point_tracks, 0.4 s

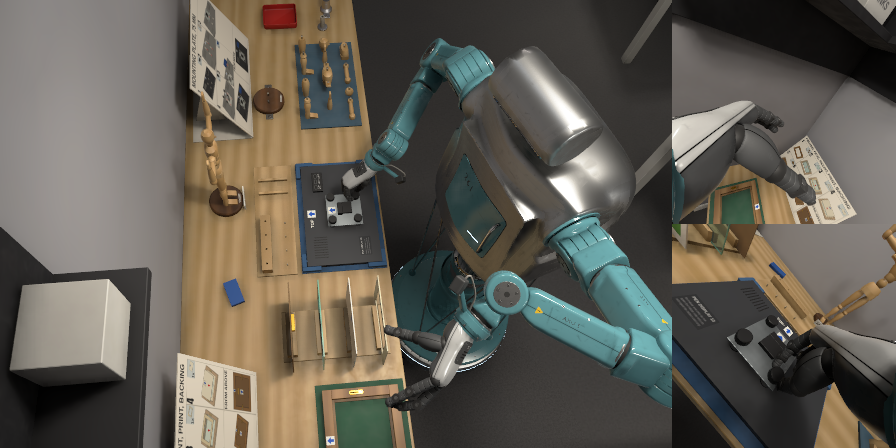R 56 -90 1761, -1 44 90, -96 26 -13, 0, tips 3 37 124, 26 60 126, 7 44 70. L 94 236 982, -88 17 44, -1 -94 34, 96, tips 15 12 123, 21 -106 124, 4 -106 125. Base. Camera 1591, 3 -44 -90
0: (355.1, 172.2, 1.653)
1: (356.9, 192.1, 1.762)
2: (350.5, 193.8, 1.759)
3: (0.003, 0.037, 0.124)
4: (0.026, 0.060, 0.126)
5: (0.007, 0.044, 0.070)
10: (461.6, 359.8, 0.929)
11: (389.8, 329.9, 1.002)
12: (392.8, 401.0, 0.962)
13: (0.015, 0.012, 0.123)
14: (0.021, -0.106, 0.124)
15: (0.004, -0.106, 0.125)
base: (0.000, 0.000, 0.000)

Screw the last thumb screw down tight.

0: (356.0, 172.7, 1.653)
1: (357.8, 192.5, 1.762)
2: (351.5, 194.2, 1.760)
3: (0.018, 0.044, 0.120)
4: (0.017, 0.049, 0.121)
10: (461.9, 360.0, 0.929)
11: (390.1, 330.0, 1.002)
12: (393.2, 401.2, 0.962)
